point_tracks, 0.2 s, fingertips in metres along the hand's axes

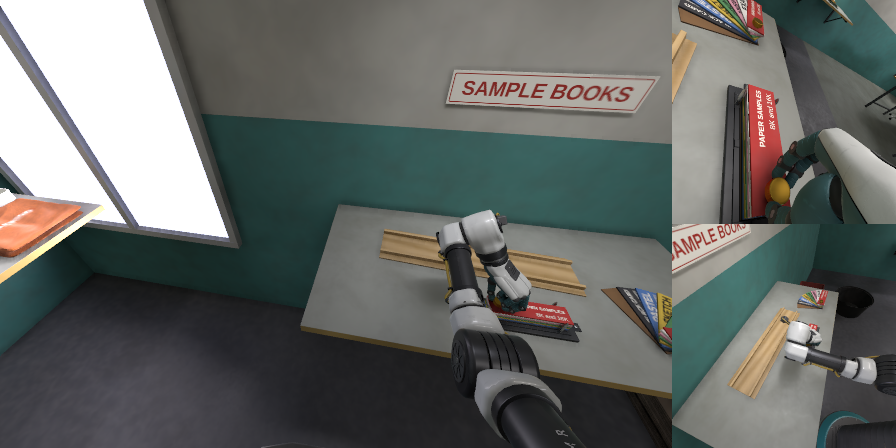R 423 197 687, 1 77 64, 74 43 -52, 21, tips 15 29 124, 24 66 125, 6 65 125, -10 43 56, -22 42 51. Base. Camera 662, 0 -76 -64
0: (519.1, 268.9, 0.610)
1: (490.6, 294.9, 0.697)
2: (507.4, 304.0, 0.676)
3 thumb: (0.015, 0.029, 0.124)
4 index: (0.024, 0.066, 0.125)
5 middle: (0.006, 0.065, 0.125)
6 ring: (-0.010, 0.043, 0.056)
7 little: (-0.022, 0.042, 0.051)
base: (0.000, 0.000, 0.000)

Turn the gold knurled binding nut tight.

0: (519.4, 268.5, 0.610)
1: (493.9, 296.2, 0.693)
2: (504.4, 301.9, 0.680)
3 thumb: (0.017, 0.039, 0.122)
4 index: (0.024, 0.061, 0.124)
5 middle: (0.006, 0.061, 0.124)
